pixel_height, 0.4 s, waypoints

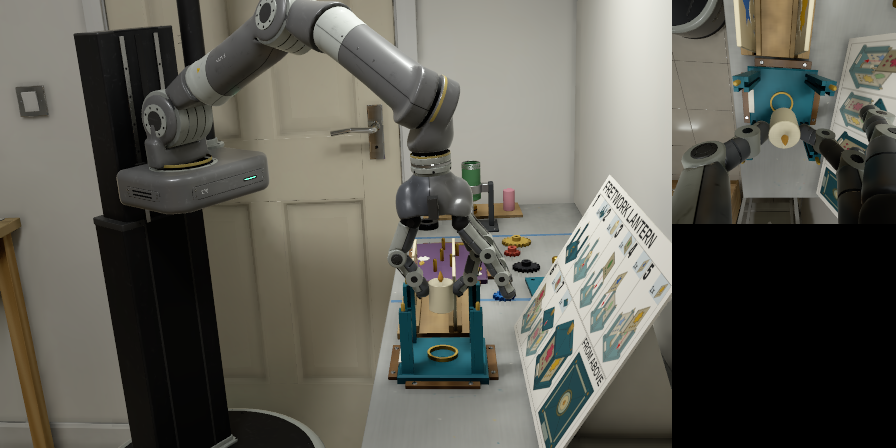R 128 432 1100, 4 100 -1, 99 -4 -14, 31, tips 0 -28 175, 30 99 175, 0 26 178, -30 99 175. Base. Camera 568, -2 28 96, 100 7 0

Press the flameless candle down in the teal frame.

R440287128500500500485t500522492i500500500m500465485r500500500 B500500500
